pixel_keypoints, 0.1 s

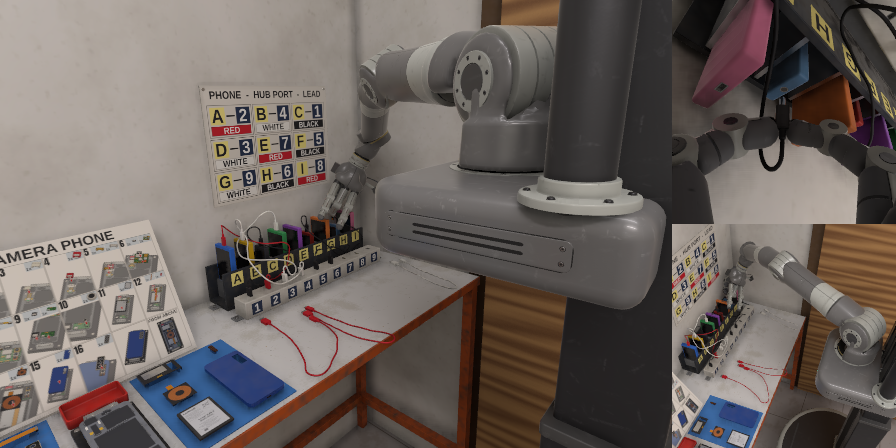R -17 -35 1326, -47 83 28, -4 30 -95, 5, tips 0 -17 157, 30 126 156, 0 12 159, -30 126 156. Base. Camera 1267, -4 -96 -27

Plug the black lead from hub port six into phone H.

R512436501494482497493485504t500513493i500500500m500480488r500499501
